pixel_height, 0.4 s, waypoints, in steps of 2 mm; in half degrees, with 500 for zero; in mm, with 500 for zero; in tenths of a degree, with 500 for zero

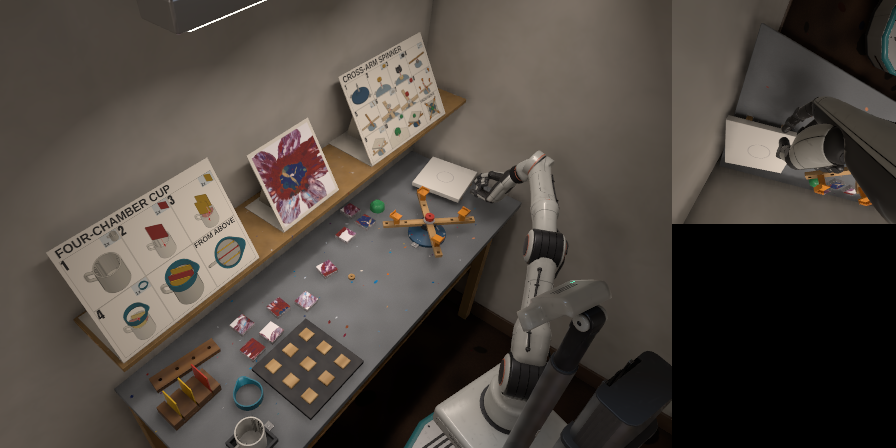R 538 1287 1568, -65 22 72, 3 96 -26, 0, tips 29 84 162, 30 129 178, 8 49 108, -13 47 96, -28 49 86. Base. Camera 2202, 0 70 71, 100 0 0

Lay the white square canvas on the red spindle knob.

R473177456499502502500t500500500i500500500m500500500r500500499l500500500 B500500500
